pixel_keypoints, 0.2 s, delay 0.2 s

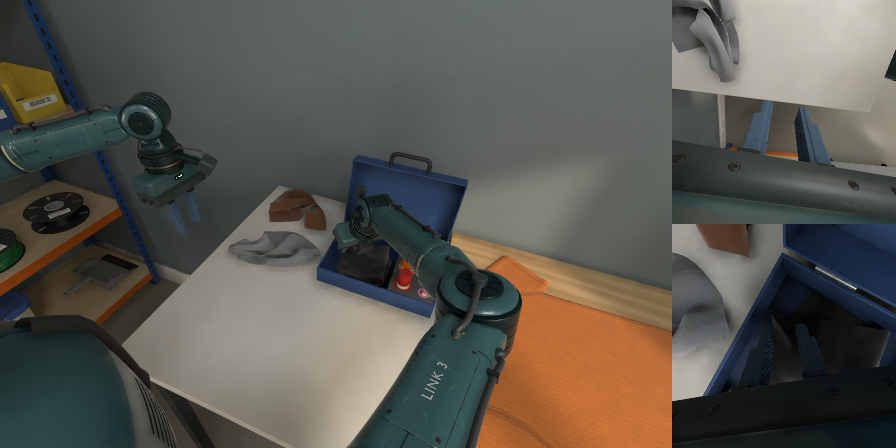R 34 56 820, -21 39 90, 94 -19 30, 26. L -289 -4 639, 3 79 61, -45 56 -70, 26. Base. Camera 605, 5 -77 -64

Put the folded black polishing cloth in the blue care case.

R525510513503538511520533511 L331413500 B500500500
